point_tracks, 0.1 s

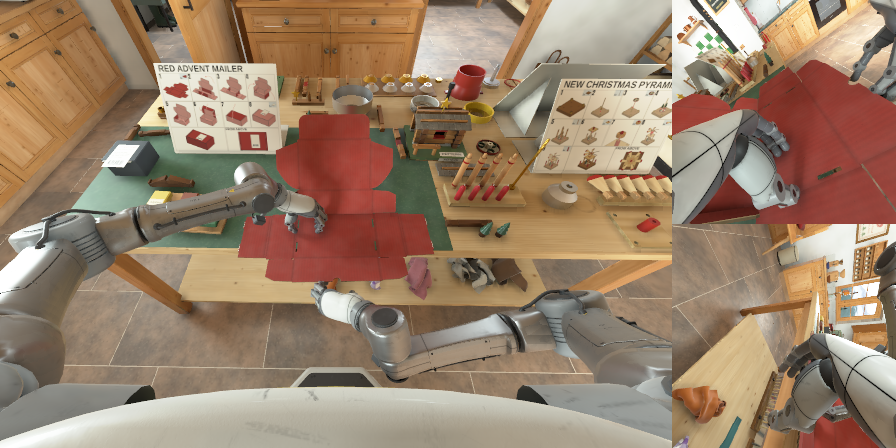R 5 189 707, 7 -11 99, -99 -9 6, 60, tips 12 13 134, 24 89 136, 6 89 135, -9 86 131. L -89 16 790, 0 58 82, -99 13 -9, 51, tips 13 -16 134, 24 -83 135, 6 -82 135, -11 -84 131. Base. Head 0 54. Camera 1429, 0 -58 -81
0: (333.3, 313.0, 0.588)
1: (351.4, 294.5, 0.704)
2: (322.2, 291.3, 0.709)
3: (0.012, 0.013, 0.134)
4: (0.024, 0.089, 0.136)
5: (0.006, 0.089, 0.135)
6: (-0.009, 0.086, 0.131)
10: (301.5, 202.8, 0.692)
11: (294.0, 229.8, 0.787)
12: (317.3, 226.7, 0.793)
13: (0.013, -0.016, 0.134)
14: (0.024, -0.083, 0.135)
15: (0.006, -0.082, 0.135)
16: (-0.011, -0.084, 0.131)
base: (0.000, 0.000, 0.000)
head: (0.000, 0.949)

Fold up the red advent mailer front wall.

0: (328.8, 301.0, 0.573)
1: (348.5, 284.5, 0.690)
2: (318.7, 281.0, 0.695)
5: (0.006, 0.089, 0.136)
6: (-0.014, 0.091, 0.131)
10: (300.9, 206.5, 0.703)
11: (296.6, 232.6, 0.798)
12: (314.6, 230.1, 0.803)
13: (0.014, -0.024, 0.134)
14: (0.025, -0.080, 0.135)
15: (0.006, -0.083, 0.135)
16: (-0.011, -0.085, 0.131)
